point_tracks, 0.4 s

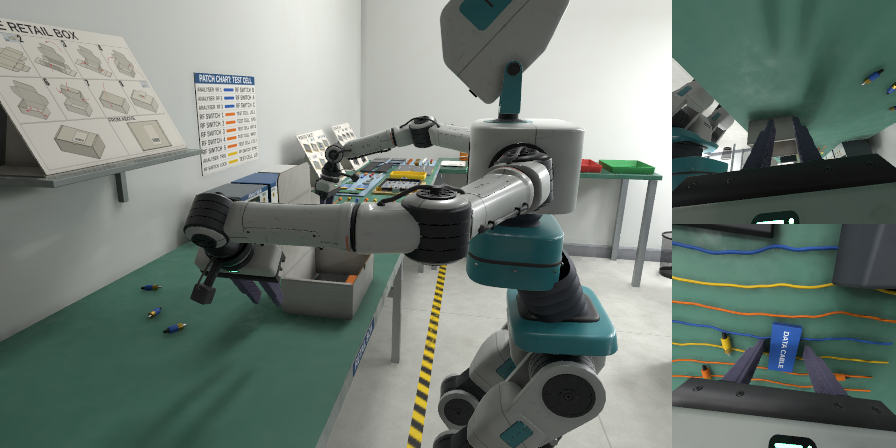R -51 3 1684, -19 93 33, -34 25 -91, 72. L -126 132 870, 18 53 83, -97 -6 24, 33. Base. Camera 461, -1 -96 -26
0: (326.6, 191.5, 1.645)
1: (325.1, 220.6, 1.726)
2: (315.5, 227.1, 1.642)
10: (243.8, 265.4, 0.770)
11: (252.5, 294.0, 0.876)
12: (279.5, 296.8, 0.863)
base: (0.000, 0.000, 0.000)

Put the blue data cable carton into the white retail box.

0: (326.6, 191.4, 1.645)
1: (323.4, 221.7, 1.710)
2: (317.3, 225.8, 1.658)
10: (243.8, 265.4, 0.770)
11: (252.5, 294.0, 0.876)
12: (279.4, 296.8, 0.863)
